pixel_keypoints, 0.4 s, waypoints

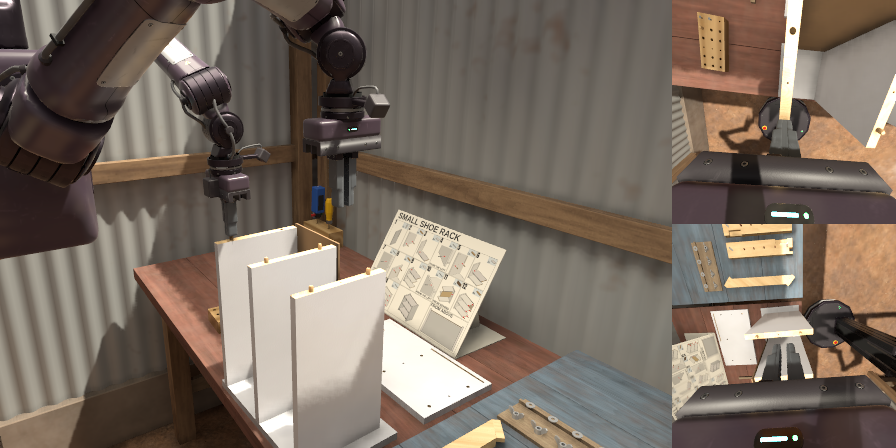R 10 -40 762, 0 95 31, -81 19 -56, 7. L -217 11 1033, 1 95 32, 59 25 -77, 0. Base. Camera 711, 1 -95 -31

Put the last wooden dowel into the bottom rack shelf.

R508342503516458504499463501 L391418501397504501393501501 B500500500
